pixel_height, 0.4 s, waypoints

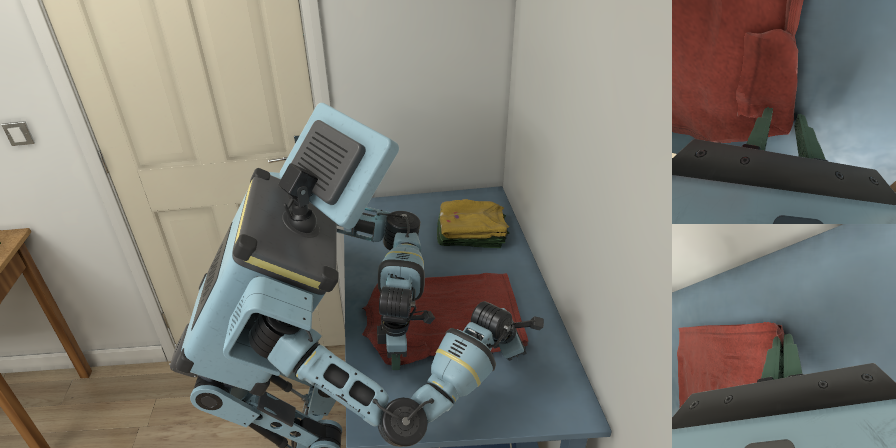R 344 1133 1013, 44 82 36, 16 32 -93, 2. L 29 1141 1003, -5 100 4, -2 4 -100, 32. Base. Camera 1157, -6 57 82, 99 11 0

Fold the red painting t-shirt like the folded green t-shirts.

R517344023500500500498 L394357013500500500484
